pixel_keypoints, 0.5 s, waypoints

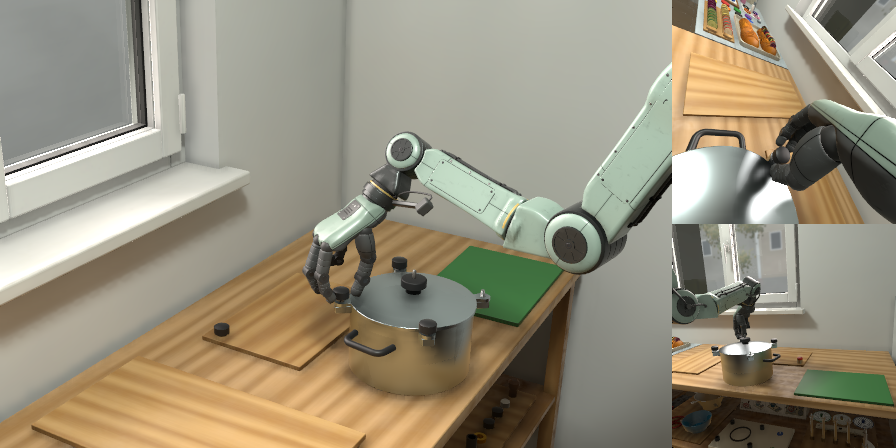R 11 114 1658, -3 93 38, -95 10 -31, 31, tips 20 31 148, 31 81 150, 8 82 149, -13 48 80. Base. Camera 1662, 2 -93 -37

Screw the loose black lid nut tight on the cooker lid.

R506501501511588508499603494t500500500i500500500m500500500r500500499 B500500500
